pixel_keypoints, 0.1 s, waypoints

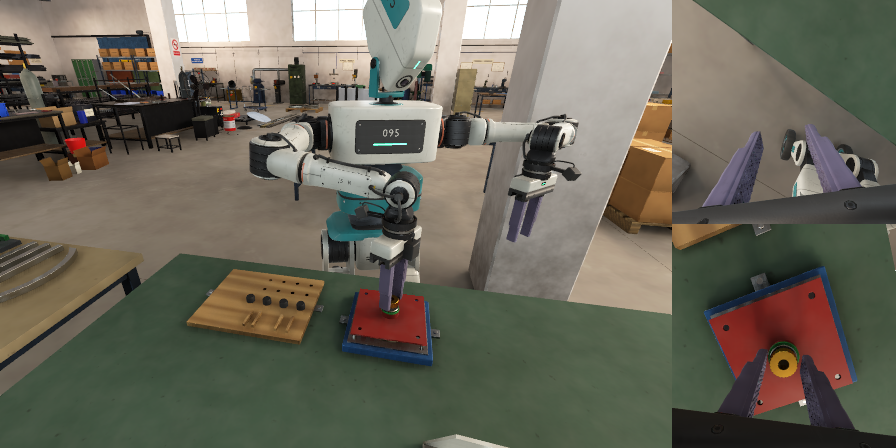R 125 168 724, -1 90 43, 65 -32 69, 42. L 505 28 881, 0 90 43, -85 22 -47, 54. Base. Camera 539, 1 -90 -43

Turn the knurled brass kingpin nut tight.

R558541500551612520557605481 L692452499 B500500500
